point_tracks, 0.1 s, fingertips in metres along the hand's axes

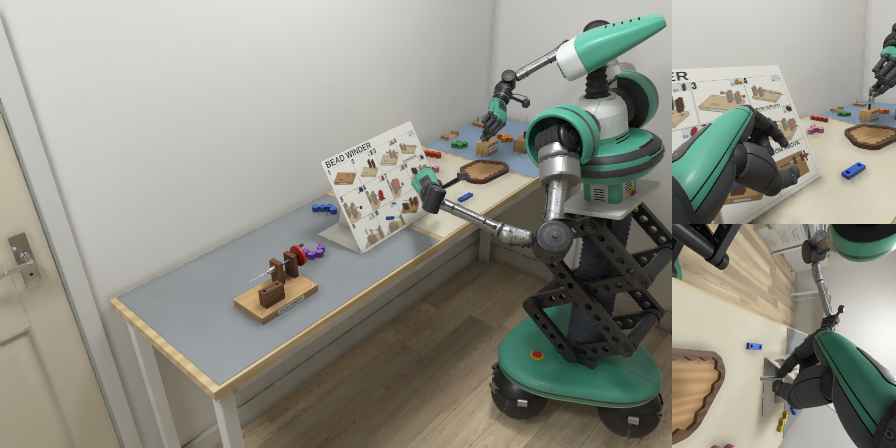R 519 -304 2089, -56 74 37, 6 48 -87, 0, tips 15 39 124, 16 57 125, 7 45 65, -10 42 57, -22 42 52. L 315 -121 1870, 40 20 89, 45 81 -38, 16, tips 15 -25 124, 15 -69 126, 6 -43 74, -10 -40 66, -21 -39 59. Base. Camera 1773, -6 -87 -50
0: (506.0, 108.4, 2.045)
1: (482.4, 135.2, 2.098)
2: (484.0, 137.2, 2.081)
3 thumb: (0.015, 0.039, 0.124)
4 index: (0.016, 0.057, 0.125)
5 middle: (0.007, 0.045, 0.065)
6 ring: (-0.010, 0.042, 0.057)
7 little: (-0.022, 0.042, 0.052)
10: (425.4, 173.8, 1.762)
11: (438.5, 188.8, 1.863)
12: (432.5, 179.8, 1.877)
13 thumb: (0.015, -0.025, 0.124)
14 index: (0.015, -0.069, 0.126)
15 middle: (0.006, -0.043, 0.074)
16 ring: (-0.010, -0.040, 0.066)
17 little: (-0.021, -0.039, 0.059)
base: (0.000, 0.000, 0.000)

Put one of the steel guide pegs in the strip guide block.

0: (506.5, 111.3, 2.043)
1: (484.4, 138.9, 2.099)
2: (486.0, 141.0, 2.082)
3 thumb: (0.016, 0.045, 0.122)
4 index: (0.017, 0.051, 0.123)
6 ring: (-0.011, 0.042, 0.057)
7 little: (-0.021, 0.041, 0.052)
10: (425.4, 173.8, 1.762)
11: (438.5, 188.7, 1.863)
12: (432.5, 179.7, 1.877)
13 thumb: (0.016, -0.025, 0.124)
15 middle: (0.006, -0.044, 0.075)
16 ring: (-0.010, -0.041, 0.065)
